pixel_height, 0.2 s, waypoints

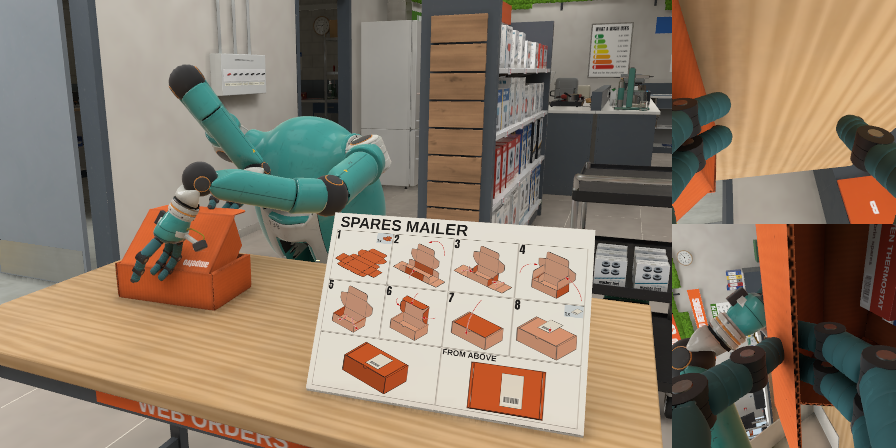R -303 317 1476, -36 23 -90, 9 97 21, 0, tips 0 -7 144, 12 7 145, -12 7 146. L -403 408 1255, -52 86 -2, -29 -19 -94, 65, tips 0 42 145, 12 -40 147, -12 -41 147. Base. Camera 501, 0 24 97, 100 1 0

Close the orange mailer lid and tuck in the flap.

R207212178493500503503t500497500i500504500m500504500 L148273093500500500501i500499501m500500500 B500500500
